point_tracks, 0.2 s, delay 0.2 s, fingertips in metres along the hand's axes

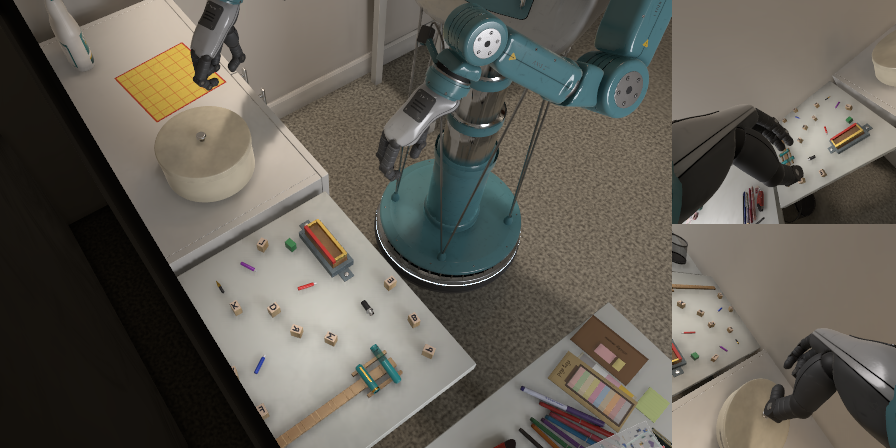R -197 -251 1010, 2 55 84, -60 68 -43, 18, tips 17 22 107, 17 67 108, 7 43 75. L 106 -100 919, 3 54 84, 74 -58 34, 33, tips 15 -21 124, 24 -67 126, 6 -70 125. Base. Camera 1020, -2 -55 -84
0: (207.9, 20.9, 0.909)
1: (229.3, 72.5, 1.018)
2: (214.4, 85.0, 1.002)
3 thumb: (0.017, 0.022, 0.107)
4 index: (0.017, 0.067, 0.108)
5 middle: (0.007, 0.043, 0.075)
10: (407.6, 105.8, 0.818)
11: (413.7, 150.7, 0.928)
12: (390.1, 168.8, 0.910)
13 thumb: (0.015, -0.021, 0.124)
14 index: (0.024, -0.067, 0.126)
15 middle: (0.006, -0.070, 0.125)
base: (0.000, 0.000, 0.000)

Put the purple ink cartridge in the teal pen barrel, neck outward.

0: (188.9, 20.7, 0.902)
1: (210.4, 74.1, 1.009)
2: (198.5, 84.0, 0.996)
3 thumb: (0.017, 0.027, 0.106)
4 index: (0.018, 0.063, 0.107)
10: (384.4, 111.5, 0.812)
11: (386.9, 160.9, 0.917)
12: (374.4, 169.8, 0.908)
13 thumb: (0.016, -0.042, 0.120)
14 index: (0.023, -0.055, 0.122)
15 middle: (0.006, -0.057, 0.121)
